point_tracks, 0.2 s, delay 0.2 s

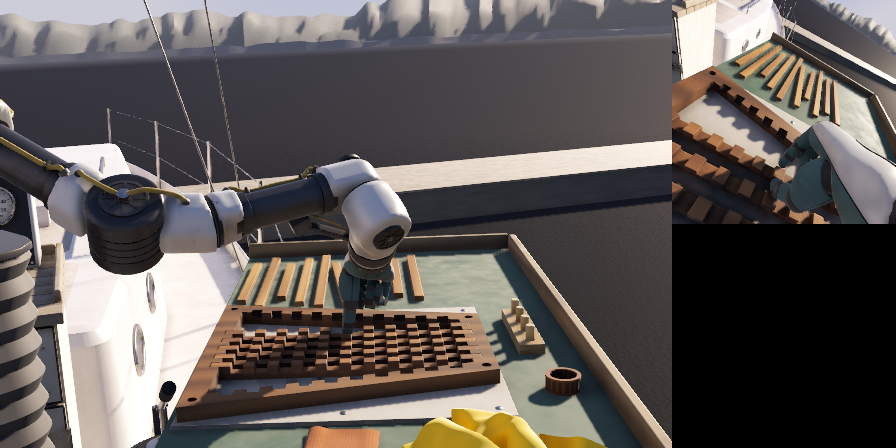R 18 150 1266, -13 96 26, 5 -25 97, 7, tips 15 32 124, 15 65 126, 7 45 63, -10 43 55, -22 42 51. Base. Camera 448, -5 -98 -21
0: (358.4, 247.7, 1.236)
1: (346.7, 328.6, 1.253)
2: (347.3, 321.7, 1.280)
3: (0.015, 0.032, 0.124)
4: (0.015, 0.065, 0.126)
5: (0.007, 0.045, 0.063)
6: (-0.010, 0.043, 0.055)
7: (-0.022, 0.042, 0.051)
base: (0.000, 0.000, 0.000)

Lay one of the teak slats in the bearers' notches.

0: (362.0, 216.7, 1.243)
1: (350.1, 297.7, 1.261)
2: (352.8, 290.6, 1.291)
3: (0.015, 0.029, 0.124)
5: (0.007, 0.043, 0.066)
6: (-0.010, 0.041, 0.059)
7: (-0.022, 0.040, 0.055)
